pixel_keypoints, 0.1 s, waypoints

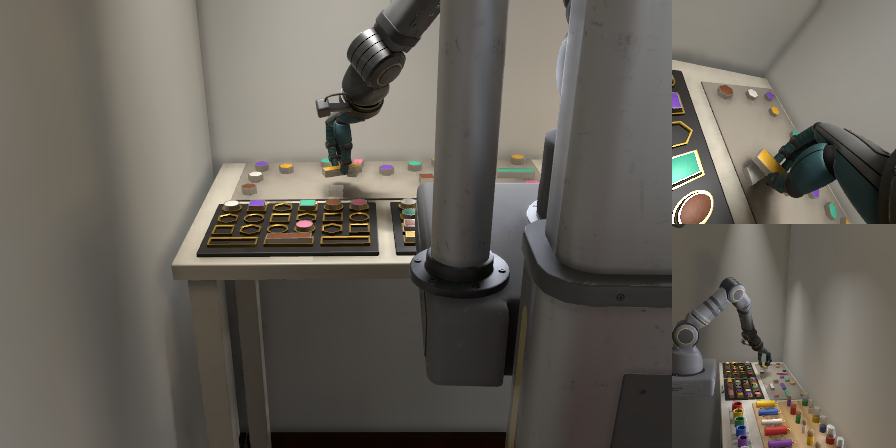R 8 -95 1107, 2 91 42, -36 -38 85, 13, tips 13 26 105, 18 51 105, 3 51 105. Base. Camera 430, -2 -91 -42

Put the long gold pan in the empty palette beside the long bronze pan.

R456314431462434439458427431t501510497i499494498m500496499 B500501500
